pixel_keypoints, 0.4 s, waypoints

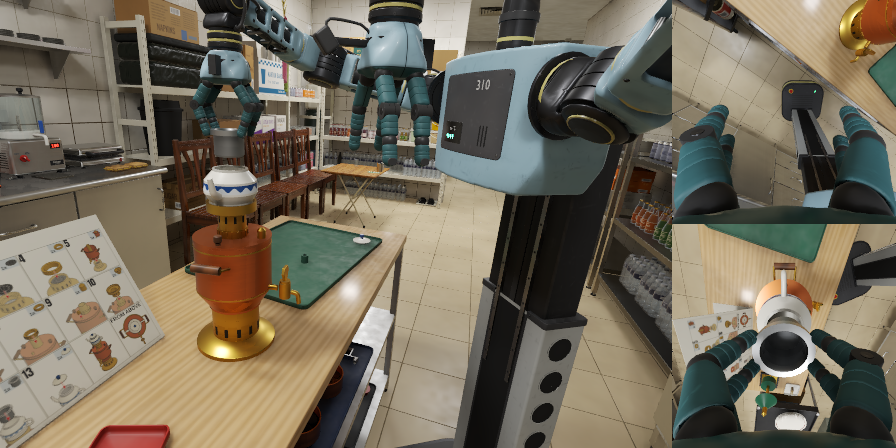R -202 -179 695, -5 95 31, 98 10 -15, 52, tips 19 -34 130, 19 35 131, -19 33 131, -19 -34 131. L 59 -95 454, -4 95 31, -24 -31 92, 112, tips 19 66 131, 19 -66 131, -19 -66 131, -19 66 131. Base. Camera 510, 5 -95 -31

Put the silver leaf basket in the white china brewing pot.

R390267506379367503408370507t500513498i501477494m502478495r502522495 L556223501530375500569394500 B500500500
